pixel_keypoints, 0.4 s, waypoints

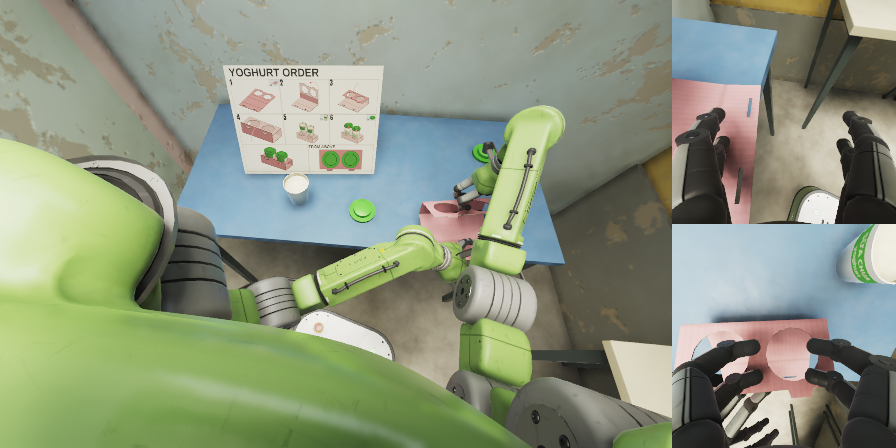R 373 -58 680, 9 43 90, 99 -11 -5, 45, tips 18 -31 130, 18 30 130, -18 30 130, -18 -31 131. L 352 121 669, 77 28 57, 2 88 -47, 126, tips 18 74 147, 18 -74 147, -18 -74 147, -18 74 147. Base. Camera 684, 0 -44 -90

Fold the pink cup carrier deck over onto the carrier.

R655452541621489534648485534t500500500i500500500m500500500r500500500 L608554504640610503625530505t500500500i500500500m500502501 B500500500
